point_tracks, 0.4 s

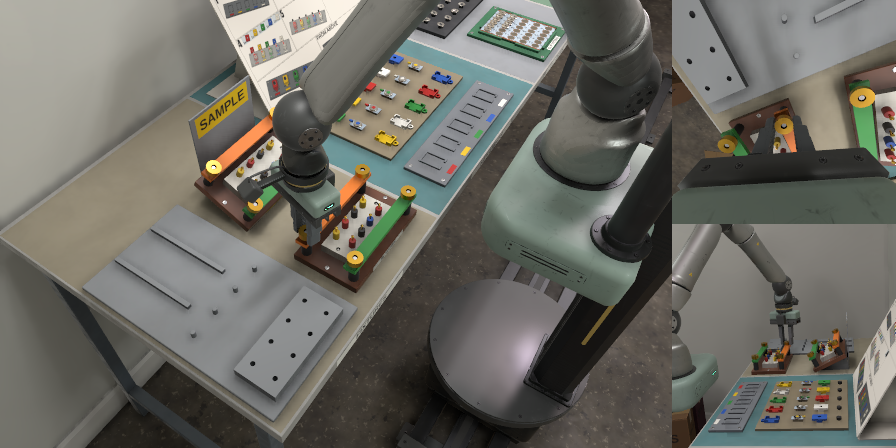R -47 11 885, -2 64 77, -63 -60 49, 25. Base. Camera 755, 2 -64 -77
0: (303.6, 176.5, 0.792)
1: (314.3, 238.3, 0.874)
2: (297.1, 221.2, 0.895)
base: (0.000, 0.000, 0.000)

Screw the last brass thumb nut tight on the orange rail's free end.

0: (303.4, 176.5, 0.792)
1: (302.1, 237.9, 0.874)
2: (308.9, 221.5, 0.895)
